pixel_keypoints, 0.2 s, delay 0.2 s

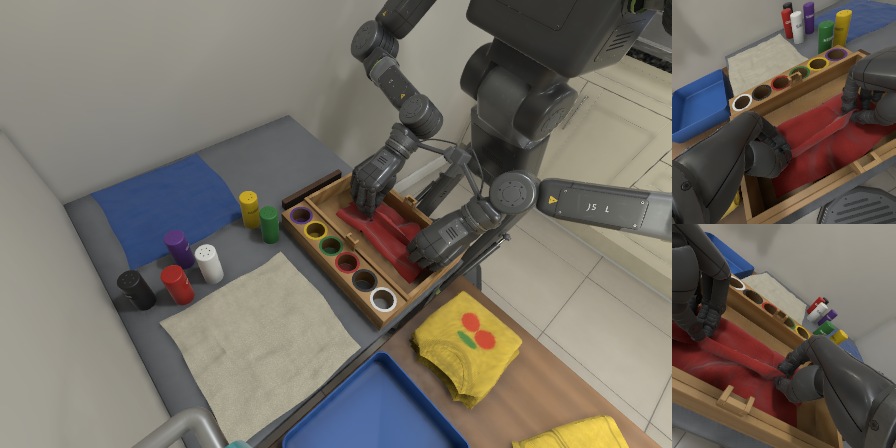R 74 -32 770, -17 72 67, -73 36 -58, 0, tips 17 40 124, 23 51 126, 8 50 126, -13 47 122, -27 49 109. L 167 48 714, -16 31 94, 81 -50 31, 0, tips 15 -46 122, 18 -57 126, 4 -51 124, -12 -48 122, -26 -51 109. Base. Camera 608, 8 -62 -78

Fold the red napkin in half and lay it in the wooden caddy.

R546411500t503531483i497482491m497489494r500500500l500500500 L605508500583529500575537500t503476487i502520492m501506497r500500500l498499500 B500500500
